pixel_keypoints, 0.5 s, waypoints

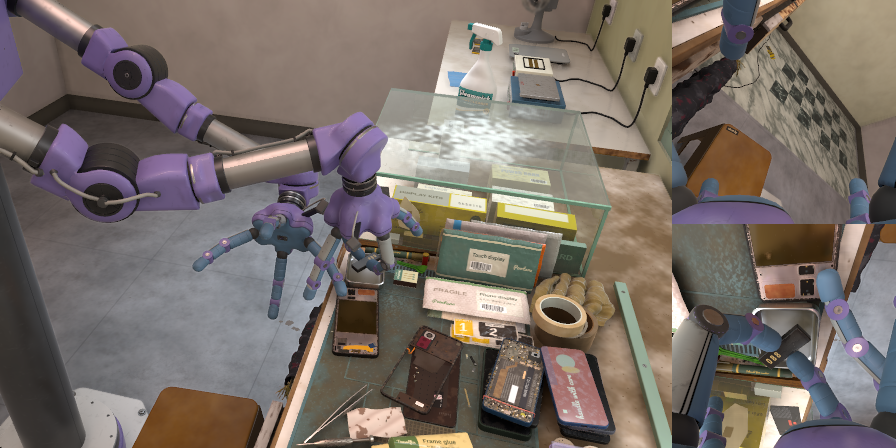R 58 76 1113, 9 77 63, -59 -46 66, 16, tips 0 -18 163, 132 0 168, 0 18 162, -132 0 168. L -128 112 1085, -17 77 -61, 4 -61 -79, 195, tips 0 137 159, 138 0 162, 0 -138 162, -138 0 162. Camera 725, 4 -83 -56

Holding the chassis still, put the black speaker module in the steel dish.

R524502521532576524525568515t500502499i500500499m500498499r499500500 L446513501429539501433629501t500500500i502495498m500500500r500500500
